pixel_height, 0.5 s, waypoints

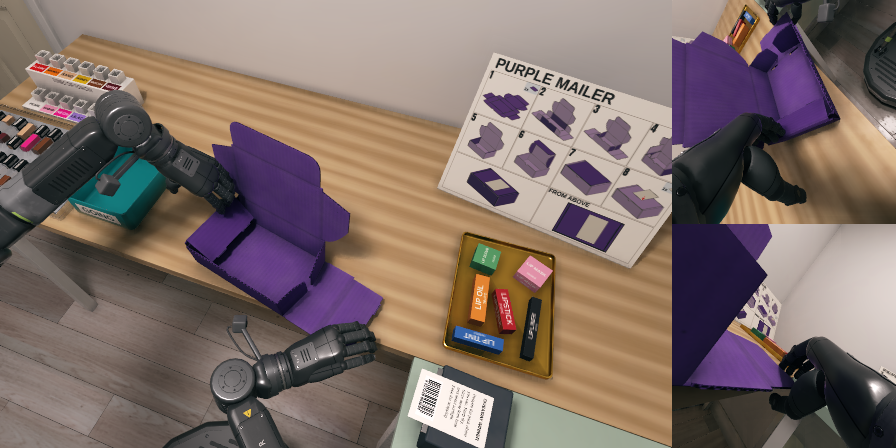R 46 749 254, 68 68 27, 64 -73 25, 36, tips 15 22 124, 21 73 126, 4 73 125, -12 73 122, -27 75 109. L -260 661 510, -17 95 27, -93 -25 26, 82, tips 15 4 124, 21 -96 126, 4 -91 123, -12 -98 122, -28 -98 105. Base. Camera 754, 1 83 56, 100 -2 0

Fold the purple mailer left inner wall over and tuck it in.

R346314085499492502503t500498500i500500500m500501500r500500500l500502500 L197203076500500506509t500499501i498515501m505467496r500500500
